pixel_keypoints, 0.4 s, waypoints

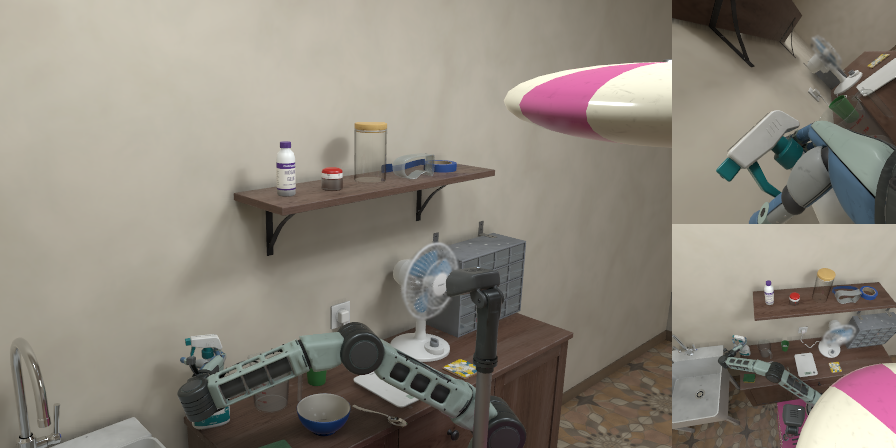R -372 360 1729, -63 -20 75, 78 -17 61, 81, tips 13 -11 103, 18 88 104, 4 89 105, -11 90 102, -24 88 86. Camera 1799, 0 -97 -25

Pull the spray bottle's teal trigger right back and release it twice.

R386717500353698506376687494t504530502i500492502m499481500
